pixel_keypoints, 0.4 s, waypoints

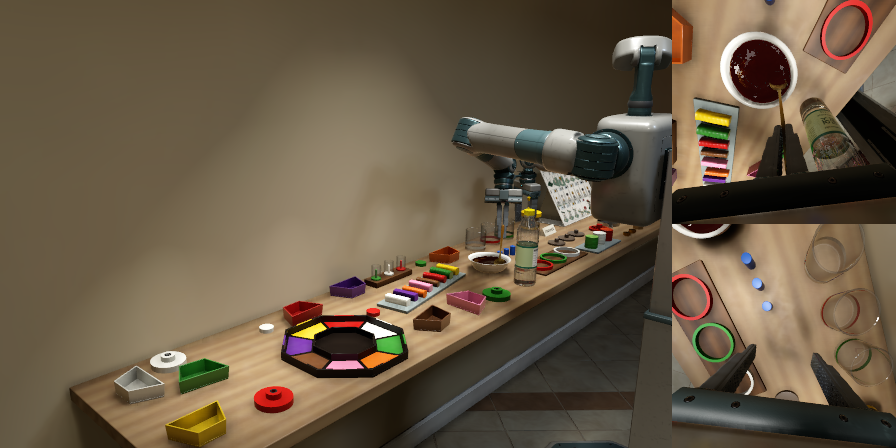R 779 -10 2506, 1 97 25, -25 -24 94, 94. L 598 40 2186, -6 99 -9, 98 4 -21, 6. Base. Camera 764, -1 -97 -26

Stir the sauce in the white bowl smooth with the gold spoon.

R688453500694500500679490500 L649460523649508524645508523 B500500500
